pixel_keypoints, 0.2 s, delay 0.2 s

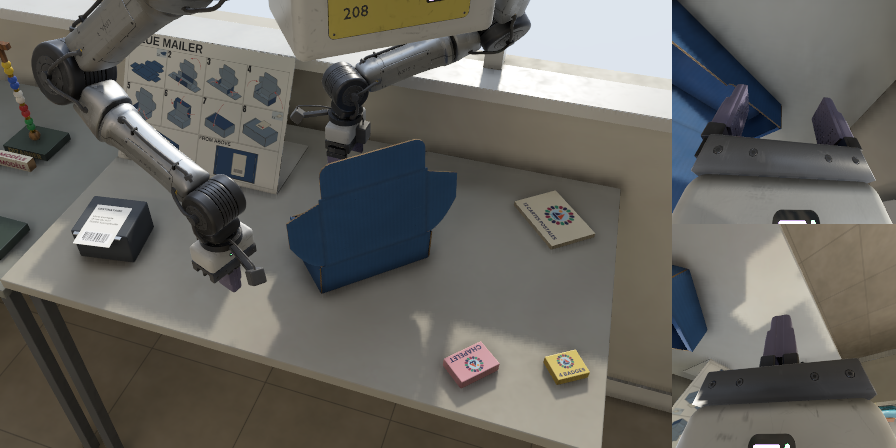R -182 96 1149, 2 72 69, -65 54 -54, 0. L 22 -139 1411, 2 72 69, 39 -64 66, 80. Base. Camera 1778, -2 -73 -69

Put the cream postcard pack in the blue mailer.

R383512494399581496388594493 L507326503516379503499419502 B500500500
